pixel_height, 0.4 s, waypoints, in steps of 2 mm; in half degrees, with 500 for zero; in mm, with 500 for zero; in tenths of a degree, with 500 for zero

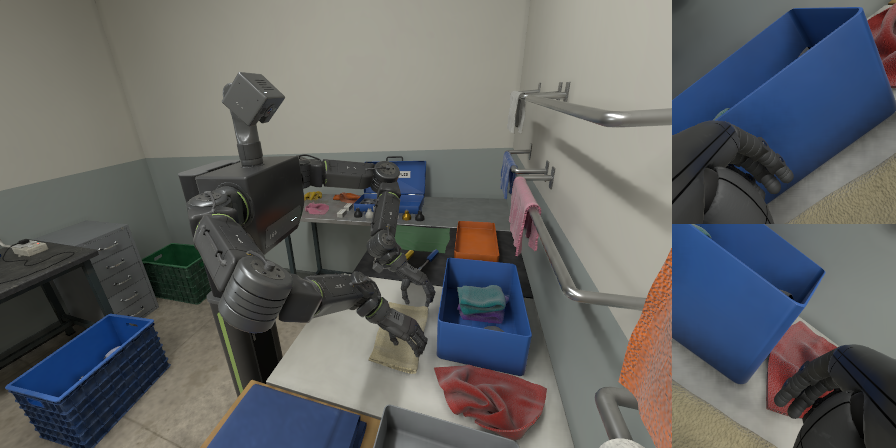R 124 581 604, 14 98 9, 92 -10 -38, 44, tips 13 11 105, 18 68 106, 3 67 105, -11 68 102, -23 70 92. L 188 581 765, 4 99 -16, -92 10 37, 44, tips 12 -11 104, 18 -68 105, 4 -68 105, -11 -68 102, -23 -70 92. Base. Camera 1447, -4 38 93, 100 9 0

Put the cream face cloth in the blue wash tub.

R405341436499500500501t500499499i500500500m500500500r500500500l500500500 L416299436500500499501t500500500i500500499m500500499r500500500l500500500 B500500500
